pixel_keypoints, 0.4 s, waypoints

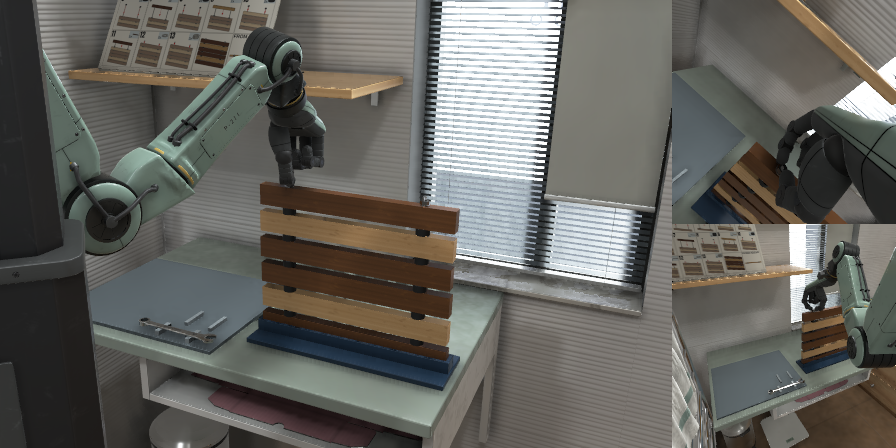R -79 -70 1161, -1 95 31, 29 -30 91, 0, tips 16 41 130, 30 64 132, 8 53 85, -13 50 76. Base. Camera 1342, 1 -95 -31

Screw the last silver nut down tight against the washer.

R454339500t508504498i495497498m500500499r500500499 B500500500
